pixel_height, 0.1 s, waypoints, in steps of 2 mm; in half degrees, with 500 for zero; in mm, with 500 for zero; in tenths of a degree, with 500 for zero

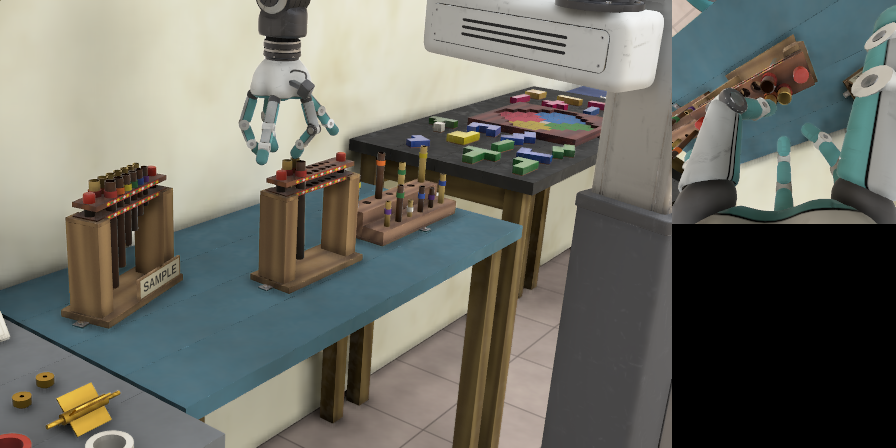R -72 392 1430, 1 100 0, -88 1 48, 45, tips 0 -28 144, 113 -37 129, 19 26 147, -19 26 146, -113 -37 129. Base. Camera 1223, 2 34 94, 100 -5 0

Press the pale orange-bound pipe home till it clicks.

R279151412501501502505t500492505i499501501m500500500r500499500l501500501 B500500500
